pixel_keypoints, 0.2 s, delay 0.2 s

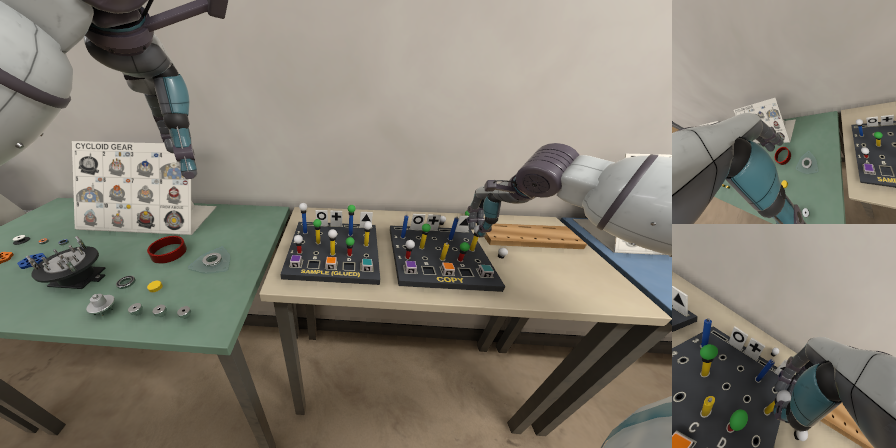R 410 10 750, -1 83 56, 7 -56 82, 14, tips 21 41 153, 34 74 154, 9 76 154. L -249 -116 428, 0 83 56, 50 48 -72, 119, tips 22 14 152, 30 -130 154, 6 -130 154. Base. Camera 1353, 0 -83 -56

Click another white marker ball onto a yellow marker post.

R655453510642512516639505501t502518494i498491497m499492497 L320266506353413505345376504 B500500500
